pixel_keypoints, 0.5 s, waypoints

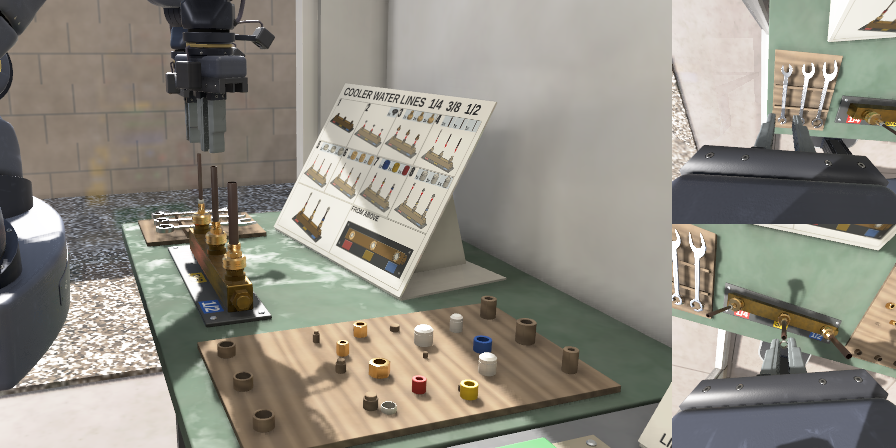R -174 -114 1004, -1 97 26, 68 19 -70, 11. L -265 -166 1327, -1 97 25, 35 24 -91, 24. Base. Camera 1131, 1 -97 -26

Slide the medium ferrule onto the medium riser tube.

R375298512373423510383427514 L355268500 B500500500
